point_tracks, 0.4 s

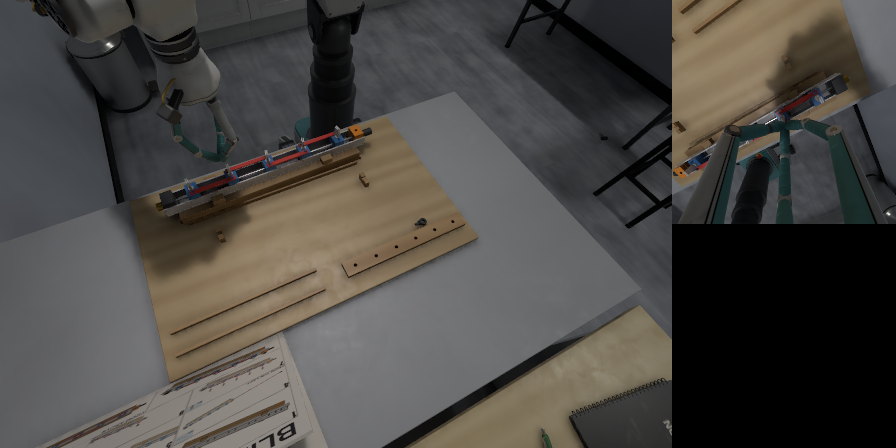R -211 -126 608, -3 48 87, -84 -49 24, 0, tips 0 -4 200, 6 4 200, -5 4 200. Base. Camera 607, 3 -49 -87
0: (197.8, 101.0, 0.503)
1: (223.6, 156.3, 0.606)
2: (215.4, 151.5, 0.611)
3: (0.000, -0.004, 0.200)
4: (0.006, 0.004, 0.200)
5: (-0.005, 0.004, 0.200)
base: (0.000, 0.000, 0.000)

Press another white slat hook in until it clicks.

0: (200.6, 109.7, 0.517)
1: (225.5, 162.6, 0.619)
2: (217.3, 158.0, 0.624)
3: (0.000, 0.001, 0.198)
4: (0.001, 0.000, 0.198)
5: (0.001, -0.001, 0.197)
